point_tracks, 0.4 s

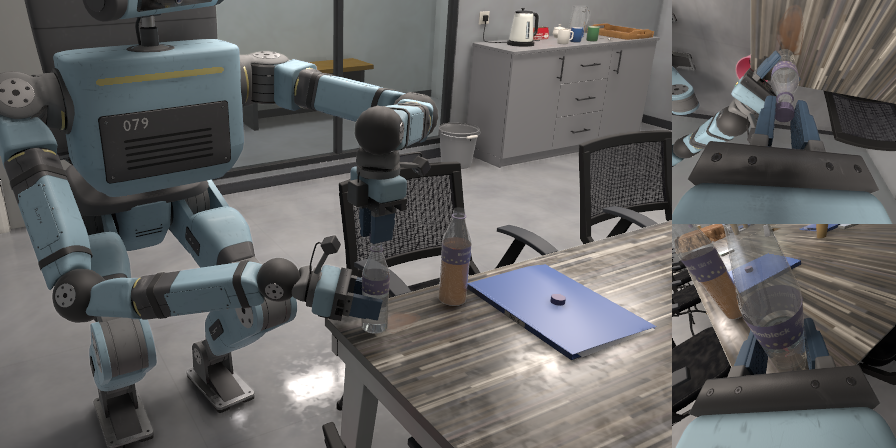R 68 135 1176, 98 21 -4, -12 40 -91, 44. L 68 12 1123, 0 92 40, 48 35 -80, 22. Camera 650, 0 -92 -40
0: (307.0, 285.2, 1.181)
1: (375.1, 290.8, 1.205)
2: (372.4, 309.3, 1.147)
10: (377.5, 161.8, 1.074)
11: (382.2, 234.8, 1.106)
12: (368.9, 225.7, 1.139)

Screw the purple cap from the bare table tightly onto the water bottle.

0: (307.0, 285.2, 1.181)
1: (375.1, 291.4, 1.203)
2: (372.5, 308.7, 1.149)
10: (377.2, 163.2, 1.076)
11: (380.5, 235.0, 1.111)
12: (369.8, 228.0, 1.137)
